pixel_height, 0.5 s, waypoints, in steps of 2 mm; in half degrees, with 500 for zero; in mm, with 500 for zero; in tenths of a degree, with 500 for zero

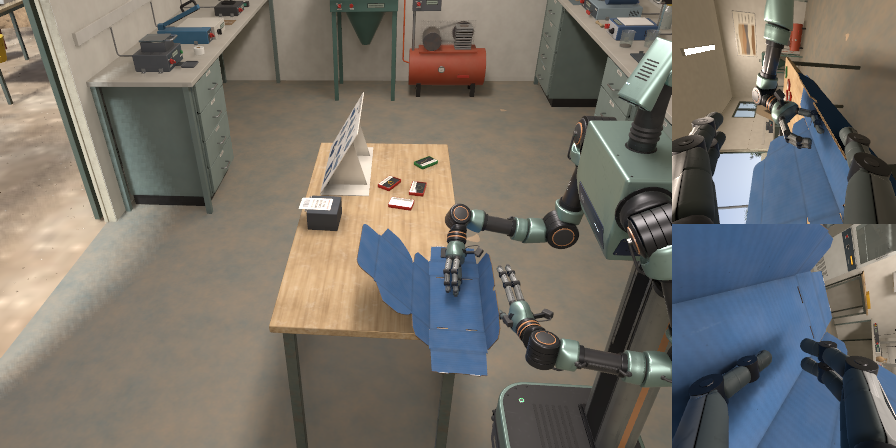R 313 1123 1284, -14 57 -81, -38 -78 -49, 31, tips 0 -22 144, 12 26 147, -12 26 146. L 415 1029 1158, -15 10 98, 2 99 -10, 126, tips 0 72 147, 12 -74 147, -12 -74 147. Base. Camera 1955, -2 56 83, 100 4 0

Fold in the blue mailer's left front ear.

R454292410500500498536t500464502i500500500m500499500 L503314456497500500500t500503499 B500500500
